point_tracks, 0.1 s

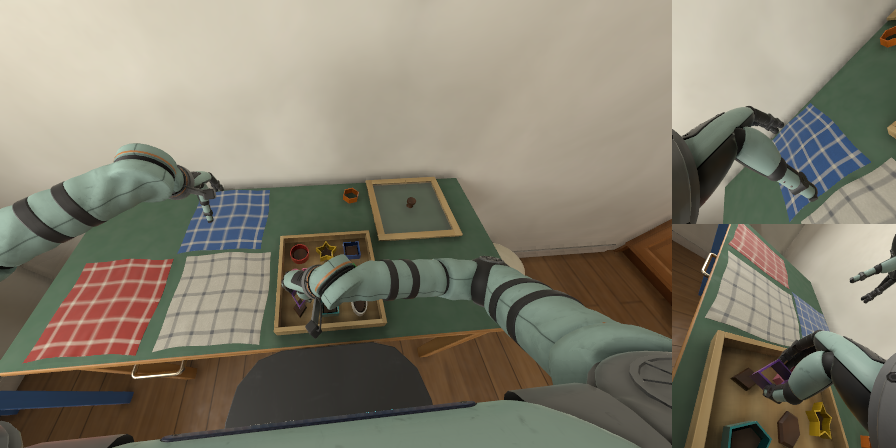R -87 167 555, 0 59 81, -85 -43 31, 32, tips 13 16 105, 17 60 105, 3 60 106. L -294 -52 561, 0 59 81, 9 80 -59, 81, tips 13 10 103, 18 -89 104, 3 -90 105. Base. Head -5 50. Camera 1422, 1 -59 -81
0: (291.1, 272.0, 0.458)
1: (307.5, 298.6, 0.547)
2: (290.2, 287.4, 0.563)
3: (0.013, 0.016, 0.105)
4: (0.017, 0.060, 0.105)
5: (0.003, 0.060, 0.106)
10: (188.5, 161.6, 0.465)
11: (208.8, 217.9, 0.532)
12: (217.9, 186.8, 0.591)
13: (0.013, 0.010, 0.103)
14: (0.018, -0.089, 0.104)
15: (0.003, -0.090, 0.105)
base: (0.000, 0.000, 0.000)
head: (-0.088, 0.872)

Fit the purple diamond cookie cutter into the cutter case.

0: (287.9, 278.6, 0.456)
1: (302.5, 302.4, 0.548)
2: (289.9, 294.6, 0.559)
3: (0.014, 0.028, 0.103)
4: (0.017, 0.053, 0.104)
5: (0.003, 0.055, 0.104)
10: (188.6, 161.6, 0.465)
11: (208.7, 217.9, 0.532)
12: (217.9, 186.8, 0.591)
